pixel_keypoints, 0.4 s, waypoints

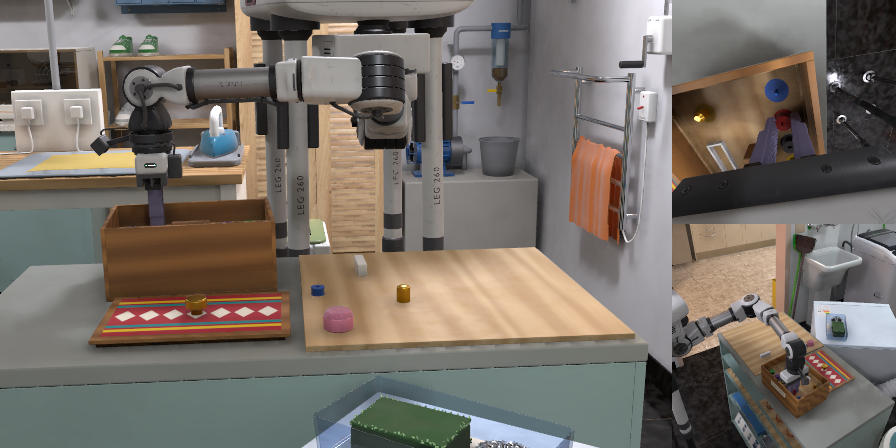R -293 0 1356, 2 97 23, -14 -22 96, 18. Base. Camera 390, -2 -97 -23

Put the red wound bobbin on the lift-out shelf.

R317392500321505495323494505 B500500500
